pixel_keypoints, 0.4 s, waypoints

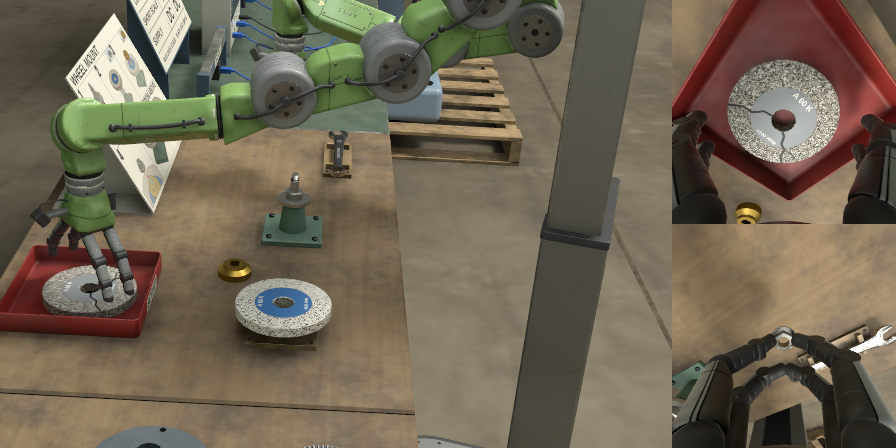R -100 -214 2111, -5 89 45, 48 -37 79, 14, tips 18 -15 146, 18 16 146, -18 7 142, -18 -4 143. L -396 79 1665, -6 89 45, -66 -37 66, 126, tips 19 89 137, 18 -89 137, -18 -89 137, -18 88 137. Base. Camera 895, 6 -89 -45

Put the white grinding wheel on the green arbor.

R453258500448344503454340497t500514494i498475487m500488495r500512493 L286473491266547492313602492t500501499i500499499m500499499r500502499 B500500500
